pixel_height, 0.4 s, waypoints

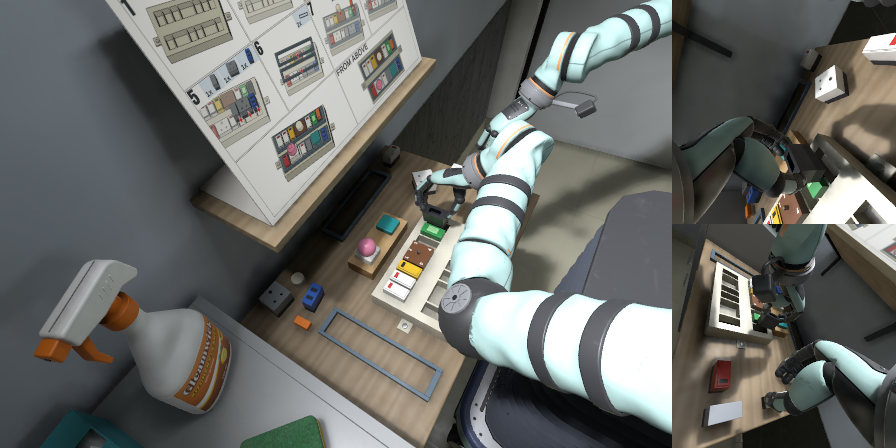R 261 548 568, 0 100 0, -98 0 -19, 22, tips 13 22 104, 18 57 106, 3 57 106. L 122 580 462, -21 95 -21, 79 5 -61, 38, tips 14 -15 104, 18 -66 105, 4 -64 105. Base. Camera 671, -11 79 61, 99 14 0

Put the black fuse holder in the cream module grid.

R497153122500500500501t499500501i500501500m500500500 L435209086497500502485t501480496i499516497m500506499
